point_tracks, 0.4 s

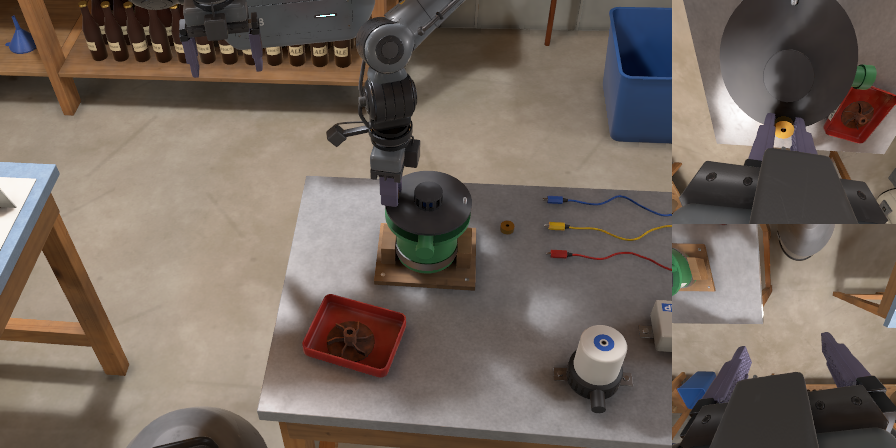R -180 -264 1348, 6 67 74, -100 10 0, 94. L 94 -54 1389, 6 66 75, -23 74 -64, 25. Base. Camera 1973, -6 -67 -74
0: (213.2, -0.3, 1.259)
1: (260.1, 59.6, 1.348)
2: (191.4, 66.2, 1.348)
10: (389.6, 138.7, 1.299)
11: (387.9, 200.4, 1.375)
12: (392.9, 181.8, 1.403)
base: (0.000, 0.000, 0.000)

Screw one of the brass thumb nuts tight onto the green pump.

0: (213.1, -0.3, 1.258)
1: (260.1, 59.6, 1.348)
2: (191.3, 66.2, 1.347)
10: (389.6, 138.8, 1.299)
11: (377.8, 200.0, 1.377)
12: (403.0, 182.1, 1.401)
